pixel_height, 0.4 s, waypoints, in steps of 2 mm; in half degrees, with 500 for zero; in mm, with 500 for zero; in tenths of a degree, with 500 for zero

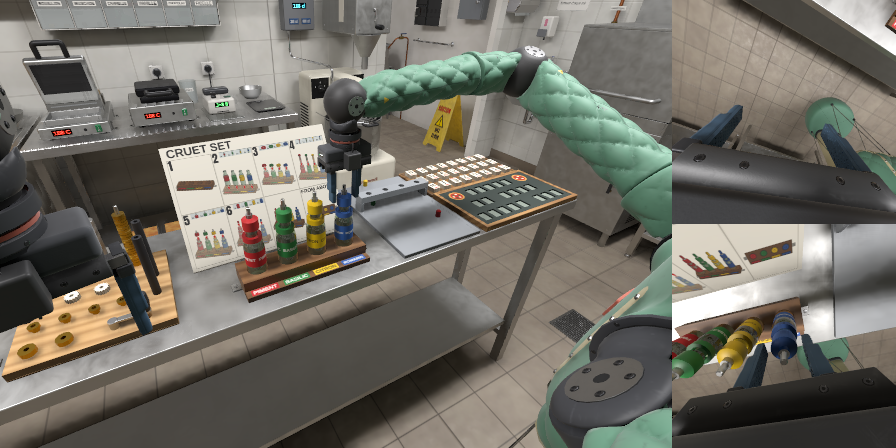R 18 378 712, 0 100 0, 89 0 46, 48. L -236 259 192, 0 100 0, 77 0 64, 110. Base. Camera 1402, 0 54 84, 100 0 0

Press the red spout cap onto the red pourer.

R348173536500500500481 L066353572500500500500 B500500500
